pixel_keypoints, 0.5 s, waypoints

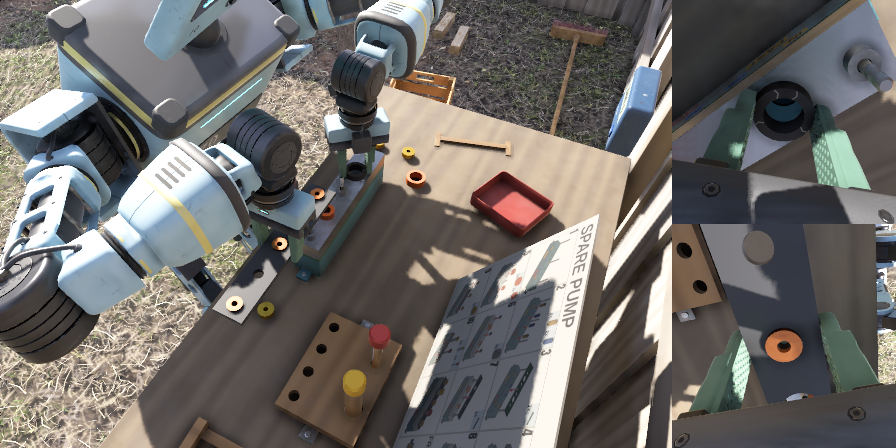R -88 34 779, 1 64 77, -88 -36 30, 50. L 38 -110 980, 1 64 77, 98 -17 13, 40. Base. Camera 784, -1 -64 -77

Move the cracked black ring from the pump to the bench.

R435451497459540500427519496 L521332485532404485507409488
